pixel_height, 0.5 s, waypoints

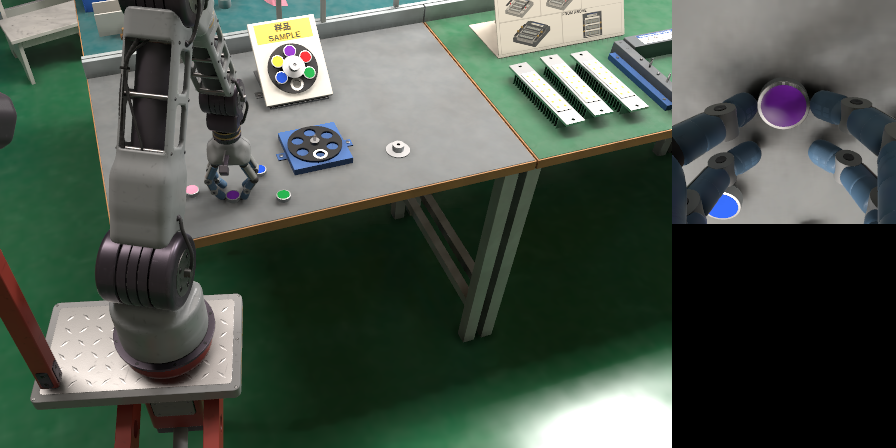R -216 1066 1141, 0 100 0, -100 0 -2, 33, tips 18 -24 147, 18 25 147, -18 25 147, -18 -24 147. Base. Camera 1084, 1 72 70, 100 -1 0

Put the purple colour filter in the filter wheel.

R233182031500500500481t500509497i500486496m500487496r500513496 B500500500
